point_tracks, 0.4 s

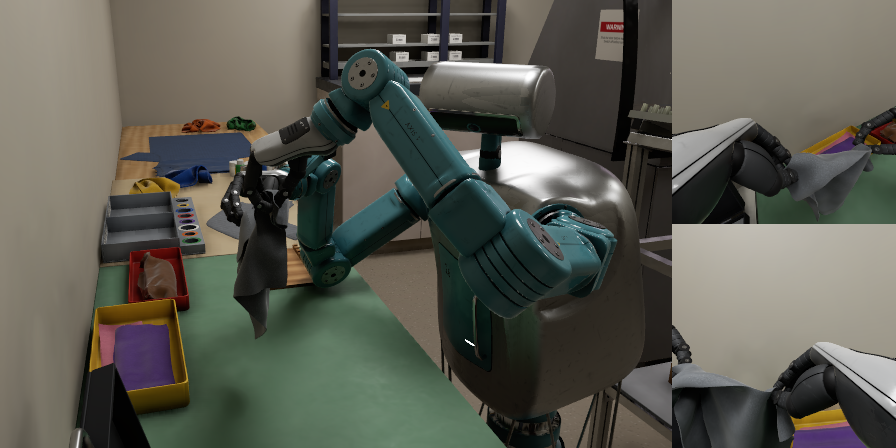R -148 -13 1073, -10 66 -75, -95 -29 -13, 0, tips 16 43 123, 20 56 125, 4 53 124. L -89 -33 919, -18 77 61, 96 -1 29, 0, tips 16 -40 123, 22 -54 125, 4 -54 125. Base. Camera 589, 0 -95 -31
0: (257.7, 170.9, 1.162)
1: (250.2, 216.9, 1.074)
2: (238.3, 213.4, 1.071)
3: (0.016, 0.043, 0.123)
4: (0.020, 0.056, 0.125)
5: (0.004, 0.053, 0.124)
10: (282.4, 124.9, 0.845)
11: (278.0, 199.1, 0.922)
12: (263.9, 199.1, 0.916)
13: (0.016, -0.040, 0.123)
14: (0.022, -0.054, 0.125)
15: (0.004, -0.054, 0.125)
base: (0.000, 0.000, 0.000)

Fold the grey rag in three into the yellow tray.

0: (255.9, 184.4, 1.167)
1: (253.1, 228.6, 1.075)
2: (240.8, 227.2, 1.074)
3: (0.017, 0.057, 0.116)
4: (0.020, 0.045, 0.121)
5: (0.005, 0.051, 0.123)
10: (284.3, 102.4, 0.885)
11: (268.4, 184.5, 0.933)
12: (254.8, 181.8, 0.926)
13: (0.017, -0.056, 0.116)
14: (0.020, -0.042, 0.120)
15: (0.005, -0.049, 0.122)
